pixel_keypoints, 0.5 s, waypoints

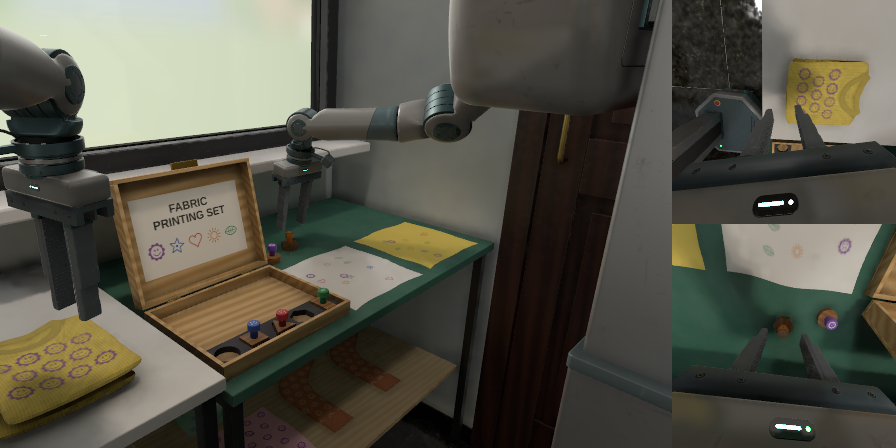R -117 -7 1286, -16 89 43, -66 23 -71, 60. L -318 96 603, -2 94 33, -87 -18 46, 40. Base. Camera 502, 3 -94 -33

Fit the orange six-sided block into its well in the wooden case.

R459446510461503504445512516 L226477501 B500500500
